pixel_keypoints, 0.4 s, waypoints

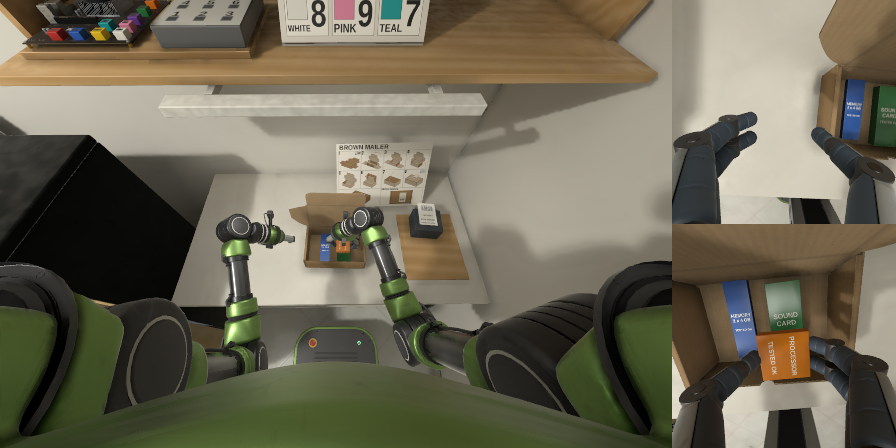R 27 81 888, 0 44 90, 100 1 -1, 49, tips 0 -33 145, 12 33 147, -12 33 147. L -214 63 845, 0 21 98, 100 2 -1, 59, tips 0 39 145, 12 -37 146, -12 -37 146. Base. Head 0 60. Camera 924, 0 -50 -87

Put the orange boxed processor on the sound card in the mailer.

R506511527498529524511529523t500513497i500487498m500488498 L434516500t500500500i500500500m500500500 B500500500
